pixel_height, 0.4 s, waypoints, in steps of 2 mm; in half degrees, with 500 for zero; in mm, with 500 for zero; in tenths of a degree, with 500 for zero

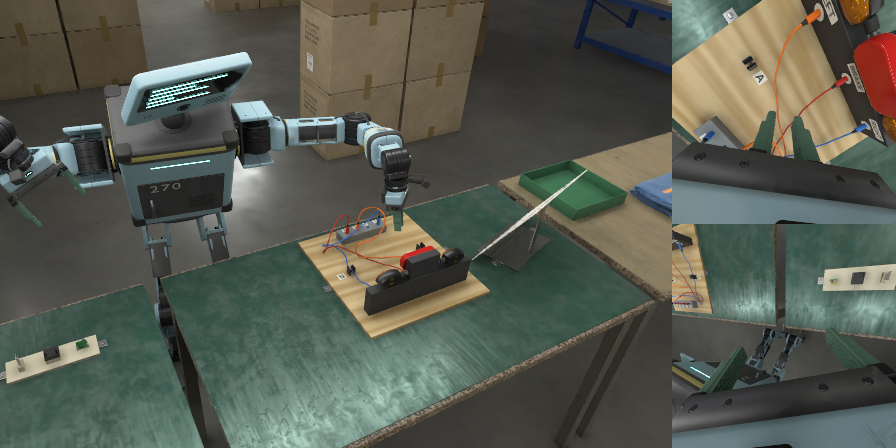R -620 732 1053, 39 91 10, -68 37 -63, 110. L 233 951 1331, 15 98 -15, -29 -10 -95, 23. Base. Camera 1897, 3 58 81, 100 -4 0

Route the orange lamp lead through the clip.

R058204583 L396247429514464513500 B500500500
